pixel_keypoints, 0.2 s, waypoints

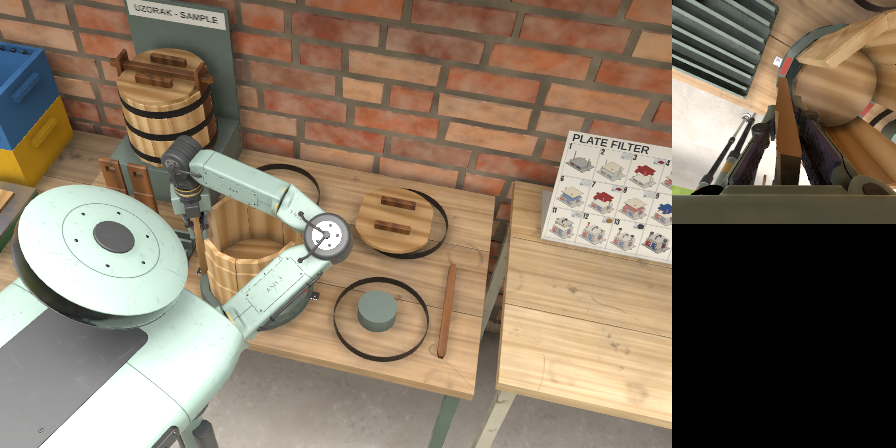R -331 17 1576, -3 65 76, 98 -15 16, 14. Base. Camera 1423, 3 -66 -75

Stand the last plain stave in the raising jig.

R362464506364515506372514504 B500500500
